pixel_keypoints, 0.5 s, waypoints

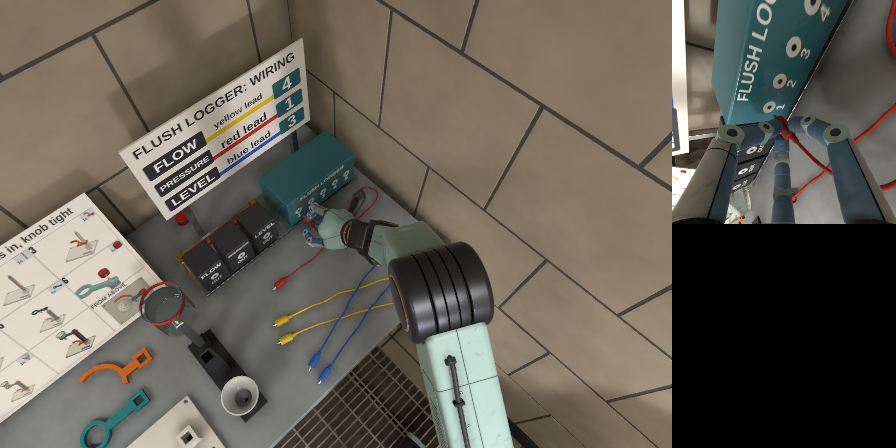R -57 -5 1063, -59 -15 79, 34 84 42, 10, tips 0 -11 144, 13 6 146, -13 5 146. Base. Camera 995, -1 -48 -88

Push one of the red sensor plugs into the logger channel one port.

R505508500474490502476501498t500501500i493498497m507499496 B499500500
